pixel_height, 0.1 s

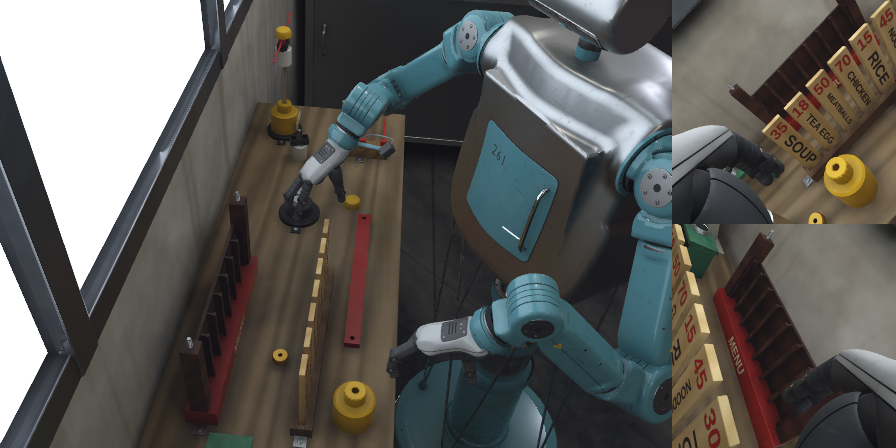R -3 865 998, -1 100 -1, -85 -2 -52, 94, tips 15 -8 124, 21 101 126, 4 101 125. L 182 837 583, 0 100 0, 98 0 -18, 96, tips 15 12 123, 21 -106 124, 4 -106 125. Base. Camera 1065, 3 68 74, 100 -4 0

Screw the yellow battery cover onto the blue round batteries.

R329215218500490500499t500500500i500500500m500500500 L433371228500500500500 B500500500
